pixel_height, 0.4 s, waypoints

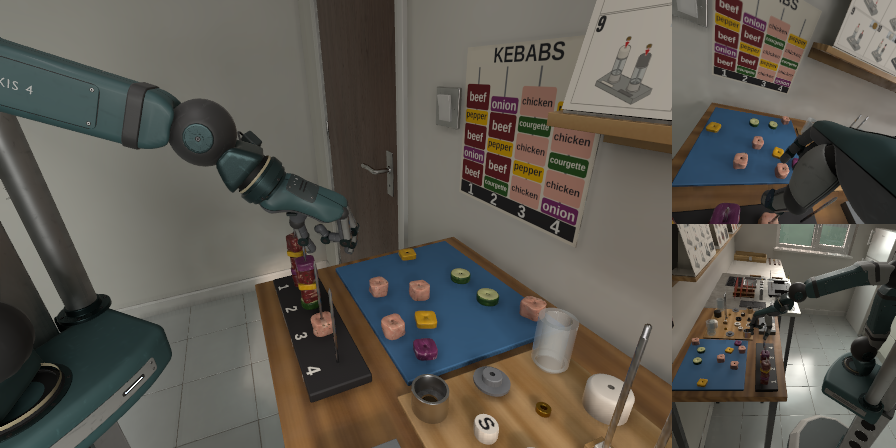R -32 251 473, 7 94 32, 98 0 -21, 28, tips 15 17 125, 15 76 126, 6 43 74. Base. Camera 406, -4 41 91, 100 9 0

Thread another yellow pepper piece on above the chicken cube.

R385232106500480500499t500499500i500501500m499500500 B500500500
